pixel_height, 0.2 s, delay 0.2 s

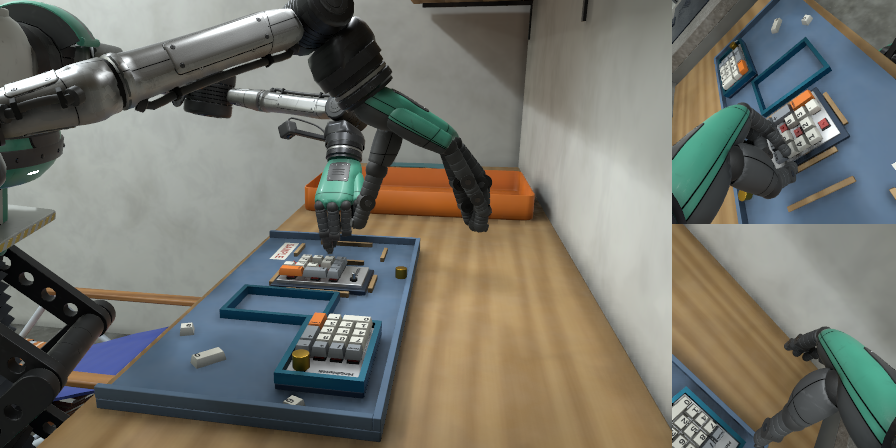R 82 153 580, 0 100 0, 100 0 5, 96, tips 15 -12 123, 21 106 124, 4 106 125, -13 107 122, -28 104 102. L -9 284 909, 3 99 12, 17 -12 98, 0, tips 16 -35 122, 16 -58 123, 6 -43 72, -10 -40 64, -21 -39 58. Base. Camera 347, 0 27 96, 100 1 0

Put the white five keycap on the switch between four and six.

R414215195500500500500t500500500 L297250070496488500512t499508502i499491502m500500503r500500502l501500501 B500500500
